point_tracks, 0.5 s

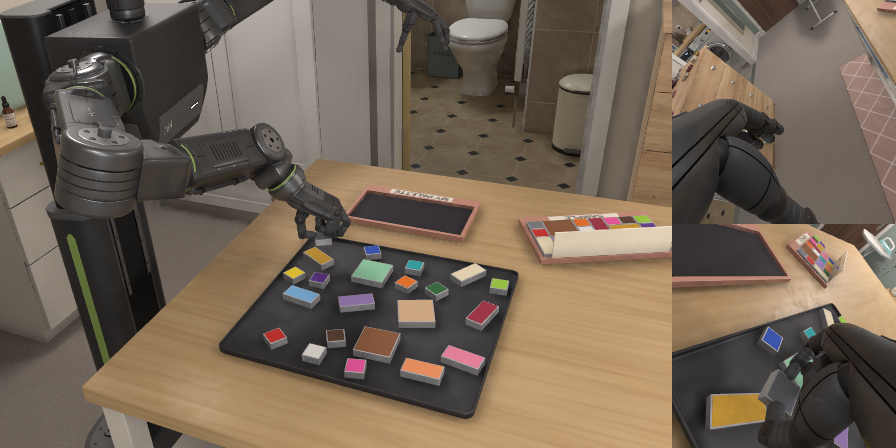R -21 27 1129, 4 87 49, 100 -4 -1, 13, tips 14 21 90, 14 57 91, 5 38 53, -8 34 48, -18 34 43. L 190 -389 1449, 5 86 51, -100 3 5, 81, tips 13 10 103, 18 -89 104, 3 -90 105, -11 -90 102, -24 -88 86. Base. Camera 1496, -5 -86 -50
0: (319.1, 175.6, 1.069)
1: (313.0, 239.3, 1.129)
2: (332.5, 238.4, 1.129)
3: (0.014, 0.021, 0.090)
4: (0.014, 0.057, 0.091)
5: (0.005, 0.038, 0.053)
6: (-0.008, 0.034, 0.048)
7: (-0.018, 0.034, 0.043)
10: (422.2, -10.5, 1.388)
11: (398.2, 47.1, 1.452)
12: (444.1, 45.2, 1.447)
13: (0.013, 0.010, 0.103)
14: (0.018, -0.089, 0.104)
15: (0.003, -0.090, 0.105)
16: (-0.011, -0.090, 0.102)
17: (-0.024, -0.088, 0.086)
base: (0.000, 0.000, 0.000)

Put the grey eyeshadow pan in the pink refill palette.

0: (348.0, 142.5, 1.179)
1: (345.5, 201.1, 1.241)
2: (356.0, 201.6, 1.238)
3: (0.015, 0.027, 0.088)
4: (0.015, 0.050, 0.089)
6: (-0.008, 0.035, 0.047)
7: (-0.018, 0.035, 0.043)
10: (422.3, -10.5, 1.388)
11: (398.3, 47.1, 1.452)
12: (444.2, 45.3, 1.447)
